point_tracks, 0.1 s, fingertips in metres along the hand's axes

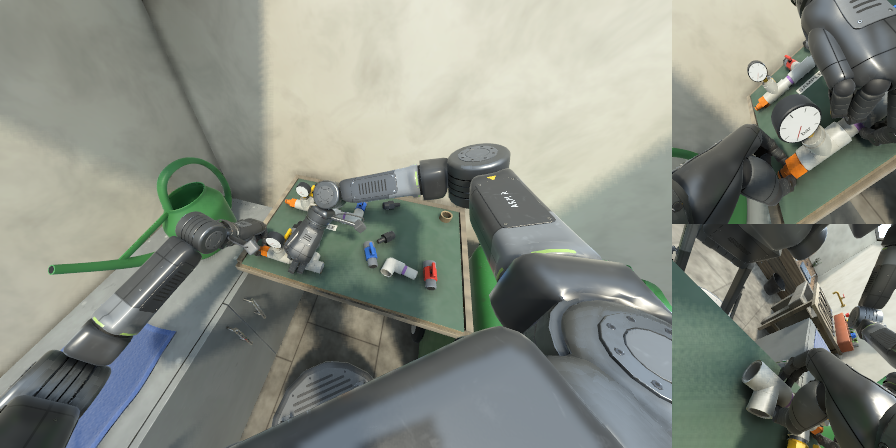R -100 108 644, -31 50 81, -39 71 -59, 27, tips 14 24 124, 24 66 125, 6 67 125, -10 43 56, -22 42 51. L -224 73 671, 0 64 77, -37 71 -60, 6, tips 15 -32 124, 16 -60 126, 6 -45 62, -10 -43 56, -22 -41 51. Base. Head -20 49. Camera 599, 0 -65 -76
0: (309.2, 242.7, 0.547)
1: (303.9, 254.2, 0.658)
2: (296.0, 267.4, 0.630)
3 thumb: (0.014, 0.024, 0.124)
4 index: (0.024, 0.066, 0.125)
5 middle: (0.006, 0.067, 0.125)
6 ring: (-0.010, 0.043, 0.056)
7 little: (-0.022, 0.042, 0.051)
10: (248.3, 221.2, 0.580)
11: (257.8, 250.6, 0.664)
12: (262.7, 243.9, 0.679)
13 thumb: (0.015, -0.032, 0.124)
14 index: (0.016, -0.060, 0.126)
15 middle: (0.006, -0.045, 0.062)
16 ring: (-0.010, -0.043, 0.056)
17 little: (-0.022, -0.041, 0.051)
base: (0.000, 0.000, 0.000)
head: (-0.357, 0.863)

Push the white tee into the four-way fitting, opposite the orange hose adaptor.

0: (309.2, 243.7, 0.547)
1: (302.4, 257.2, 0.653)
2: (297.1, 266.3, 0.634)
3 thumb: (0.017, 0.038, 0.121)
4 index: (0.023, 0.058, 0.122)
5 middle: (0.006, 0.062, 0.123)
6 ring: (-0.010, 0.044, 0.055)
7 little: (-0.021, 0.041, 0.051)
10: (247.7, 221.9, 0.578)
11: (257.9, 250.6, 0.664)
12: (261.6, 245.4, 0.676)
13 thumb: (0.017, -0.048, 0.119)
14 index: (0.019, -0.042, 0.120)
17 little: (-0.021, -0.041, 0.051)
